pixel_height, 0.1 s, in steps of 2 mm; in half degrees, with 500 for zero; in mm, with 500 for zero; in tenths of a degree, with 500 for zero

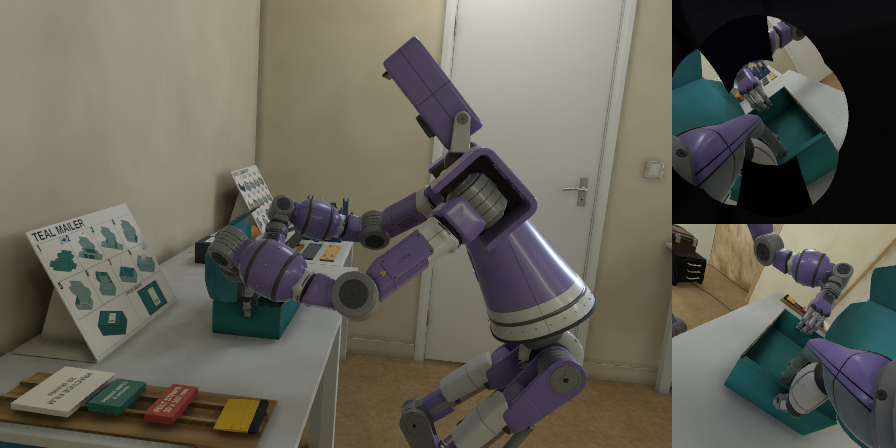R -147 468 1555, -1 100 -8, -13 -8 -99, 5, tips 15 36 124, 21 55 126, 4 56 125, -13 56 122. L -179 469 1308, 1 99 11, -13 11 -99, 5, tips 15 -36 124, 21 -56 125, 3 -57 125, -13 -57 122. Base. Camera 1314, 1 19 98, 100 -6 0

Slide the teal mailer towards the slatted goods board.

R273281423500500500495t502514495i499490496m500497499r501497500 L248310423500500500495t501486495i499508497m500503499r501504498 B522533501
